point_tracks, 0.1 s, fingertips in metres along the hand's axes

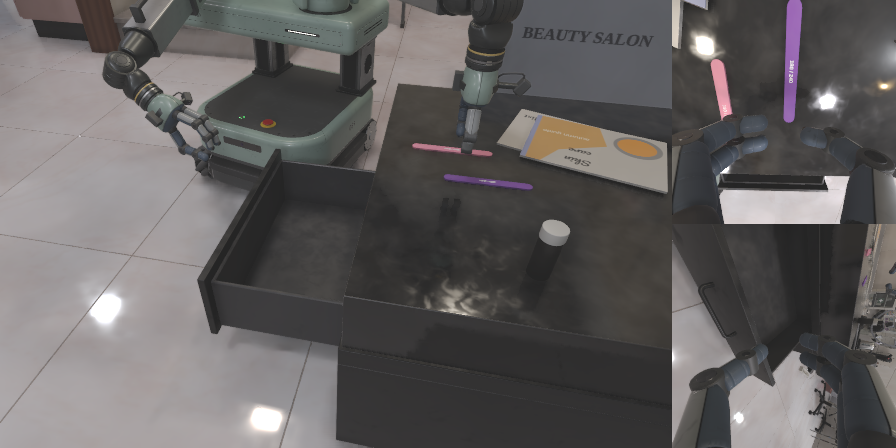R -287 -167 1028, 73 67 13, 55 -46 -70, 35, tips 0 -27 146, 12 25 146, -12 25 146. L 240 -149 858, -1 77 64, -23 62 -75, 31, tips 0 25 130, 12 -24 130, -12 -24 130. Camera 944, 1 -77 -64
0: (163.6, 109.9, 1.012)
1: (201.5, 154.7, 1.047)
2: (210.2, 140.5, 1.009)
3 thumb: (0.000, -0.027, 0.146)
4 index: (0.012, 0.025, 0.146)
5 middle: (-0.012, 0.025, 0.146)
10: (478.2, 80.1, 0.781)
11: (464.4, 149.5, 0.839)
12: (464.8, 135.8, 0.878)
13 thumb: (0.000, 0.025, 0.130)
14 index: (0.012, -0.024, 0.130)
15 middle: (-0.012, -0.024, 0.130)

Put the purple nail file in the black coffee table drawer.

0: (163.6, 109.8, 1.012)
1: (201.4, 154.7, 1.047)
2: (210.2, 140.5, 1.009)
4 index: (0.012, 0.025, 0.147)
5 middle: (-0.012, 0.025, 0.147)
10: (477.5, 82.4, 0.780)
11: (464.0, 151.7, 0.838)
12: (463.8, 137.8, 0.876)
13 thumb: (0.000, 0.025, 0.129)
